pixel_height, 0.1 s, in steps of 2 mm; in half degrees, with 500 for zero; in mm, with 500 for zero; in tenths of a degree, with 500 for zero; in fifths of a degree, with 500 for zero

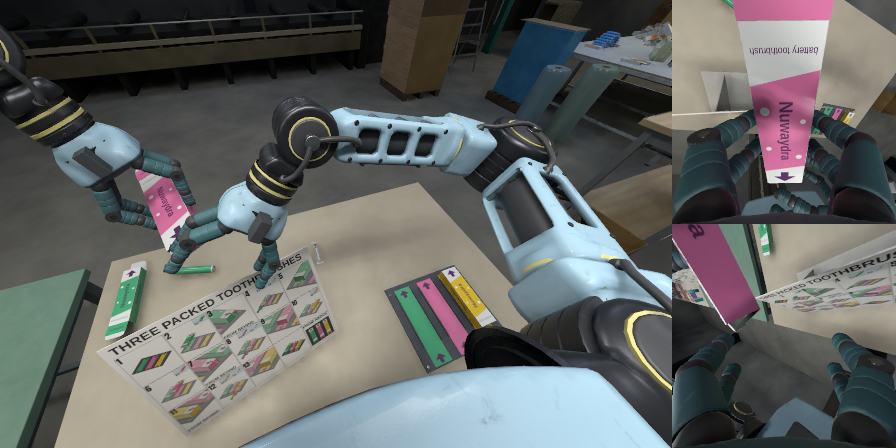R -164 290 163, -58 73 -36, 75 65 12, 102, tips 19 -60 131, 19 58 131, -19 59 131, -19 -58 131. L -278 267 261, 29 95 3, 77 -26 58, 46, tips 19 31 131, 19 -31 131, -19 -30 131, -19 32 131. Base. Head -20 50. Camera 1566, 0 77 64, 100 0 0

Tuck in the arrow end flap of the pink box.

R227266633510494507499t500501500i500500500m500500500r500500500 L167204649500500500485t500491499i500515497m500514497r500486497 B500500500 E501500
